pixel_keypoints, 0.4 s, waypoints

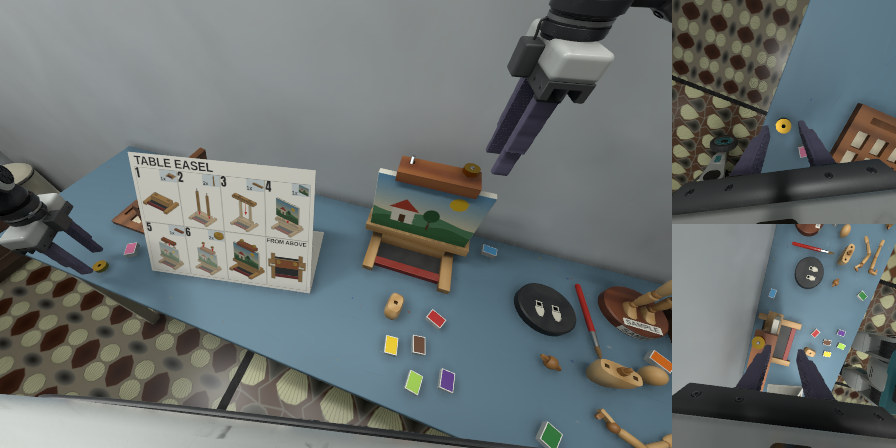R 265 -110 422, 0 63 77, -22 76 -62, 47. L -617 87 650, 0 63 77, -18 -76 62, 53. Base. Camera 608, 0 -63 -78

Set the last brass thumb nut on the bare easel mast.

R707280500 L226521544268543536257580539
